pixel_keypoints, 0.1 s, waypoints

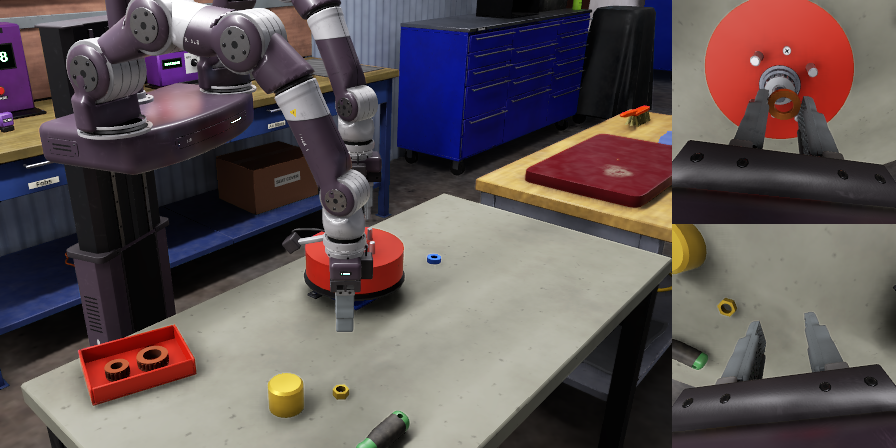R 14 157 1077, 0 91 41, -2 -41 91, 44. L 42 -24 1293, 1 92 40, 100 -3 3, 34. Base. Camera 668, -1 -92 -40

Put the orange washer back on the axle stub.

R507561482507673482506641483 L518405499522489498513489499 B501500500
